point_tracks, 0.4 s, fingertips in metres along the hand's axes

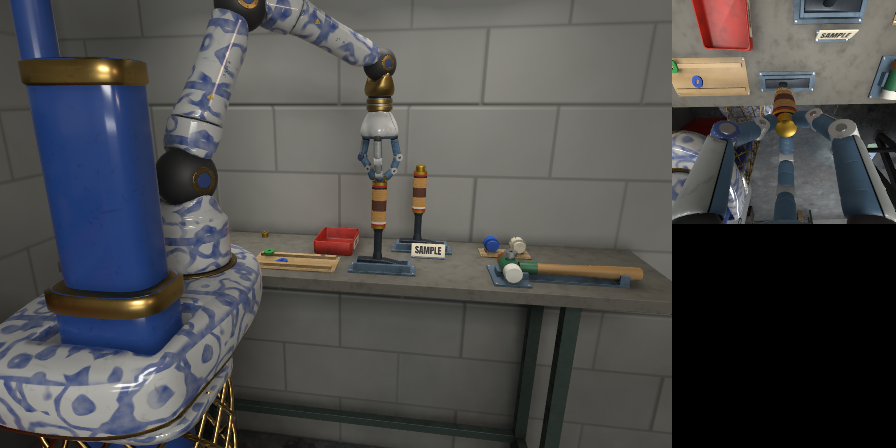R 103 -117 1058, 2 96 28, 76 17 -63, 19, tips 0 -16 146, 19 8 146, -11 10 145. Base. Camera 431, -1 -96 -28
0: (378.4, 123.2, 1.025)
1: (371.4, 173.6, 1.071)
2: (384.7, 175.2, 1.046)
3 thumb: (0.000, -0.016, 0.146)
4 index: (0.019, 0.008, 0.146)
5 middle: (-0.011, 0.010, 0.145)
base: (0.000, 0.000, 0.000)

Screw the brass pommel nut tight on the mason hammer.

0: (378.3, 122.8, 1.025)
1: (372.1, 173.0, 1.073)
2: (383.7, 175.1, 1.043)
3 thumb: (0.000, 0.012, 0.128)
4 index: (-0.019, -0.009, 0.116)
5 middle: (0.018, -0.012, 0.118)
